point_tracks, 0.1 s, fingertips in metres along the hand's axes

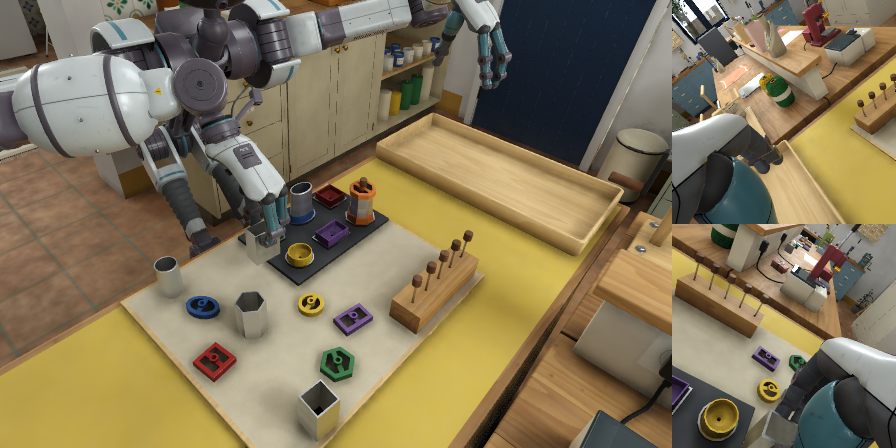R -129 5 799, -4 77 64, 67 50 -55, 25, tips 21 34 153, 29 78 155, 6 80 154. L 275 -335 966, -4 76 64, -62 -52 58, 119, tips 21 14 152, 30 -130 154, 6 -130 154. Camera 651, 4 -76 -64
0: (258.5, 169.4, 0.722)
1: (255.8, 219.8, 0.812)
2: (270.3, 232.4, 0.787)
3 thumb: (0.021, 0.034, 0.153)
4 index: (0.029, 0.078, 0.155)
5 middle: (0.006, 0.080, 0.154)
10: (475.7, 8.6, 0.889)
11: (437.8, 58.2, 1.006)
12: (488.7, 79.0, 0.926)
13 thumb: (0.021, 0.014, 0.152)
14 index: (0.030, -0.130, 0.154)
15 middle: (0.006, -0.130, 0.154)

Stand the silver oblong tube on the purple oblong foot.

0: (284.8, 157.4, 0.744)
1: (281.5, 209.9, 0.829)
2: (291.9, 217.6, 0.813)
3 thumb: (0.025, 0.069, 0.140)
4 index: (0.029, 0.053, 0.146)
5 middle: (0.007, 0.069, 0.150)
10: (476.1, 8.9, 0.889)
11: (438.1, 58.5, 1.007)
12: (489.0, 79.3, 0.926)
